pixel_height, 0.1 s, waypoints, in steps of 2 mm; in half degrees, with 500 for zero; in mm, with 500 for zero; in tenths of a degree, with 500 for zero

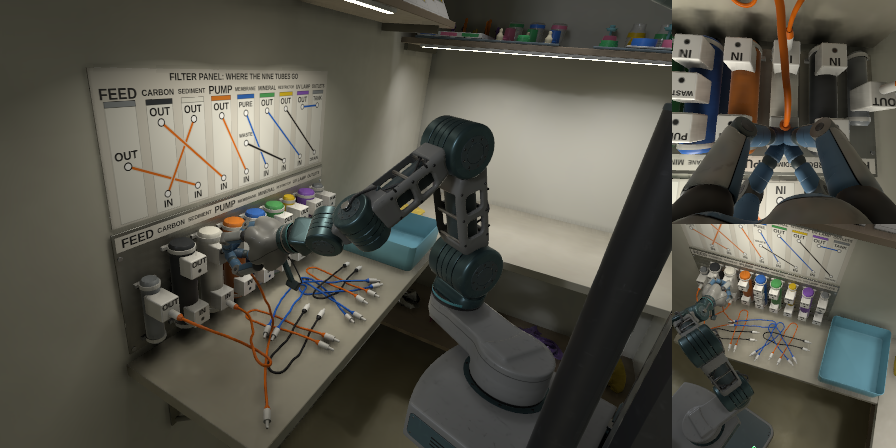R -194 411 757, -78 45 44, -62 -61 -49, 0, tips 0 -10 152, 9 0 152, 0 8 152, -8 0 151. Base. Camera 1472, 3 40 92, 100 -8 0

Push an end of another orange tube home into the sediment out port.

R228249530496500495500t500525481i462500463m500463465r536500465 B500500500
